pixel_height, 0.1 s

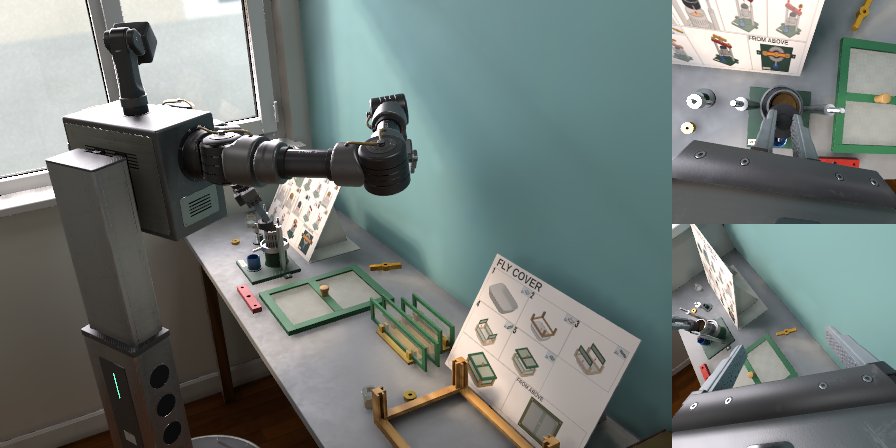R 102 619 1712, 1 74 67, 100 0 -2, 110. L -288 823 1925, 39 91 12, 30 0 -96, 21. Base. Camera 1002, -3 41 91, 100 7 0

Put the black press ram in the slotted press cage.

R389169383 L264215180500500500491 B500500500
